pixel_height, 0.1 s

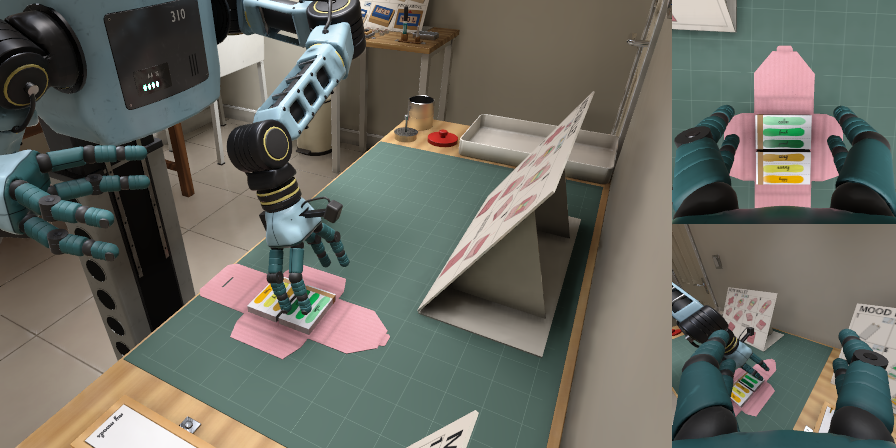R -223 246 431, 99 14 9, 9 3 -100, 112, tips 19 -66 131, 19 65 131, -19 65 131, -19 -65 131. L -38 480 578, 32 93 -17, -46 0 -89, 103, tips 19 60 131, 19 -60 131, -19 -60 131, -19 59 131. Base. Camera 552, -1 55 84, 100 1 0

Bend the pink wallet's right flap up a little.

R132219288503501512479t500512500i500488500m500488500r500512500 L309278071495502508476t500488500i500512500m500512500r500487500
